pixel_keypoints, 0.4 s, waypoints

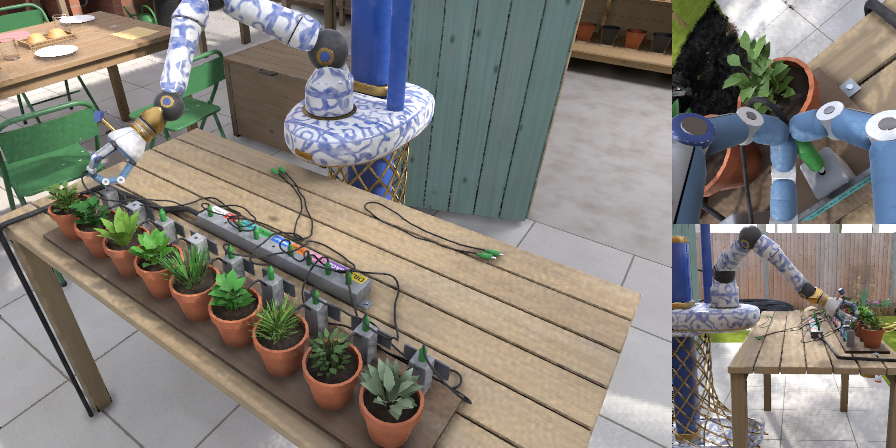R -582 -112 1197, -67 72 -19, 1 26 96, 1, tips 0 -5 134, 11 7 134, -6 3 134. Base. Camera 736, -1 -81 -58

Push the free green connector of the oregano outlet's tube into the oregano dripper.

R295382503256433506259435500t500504497i495497496m507496495 B500500500
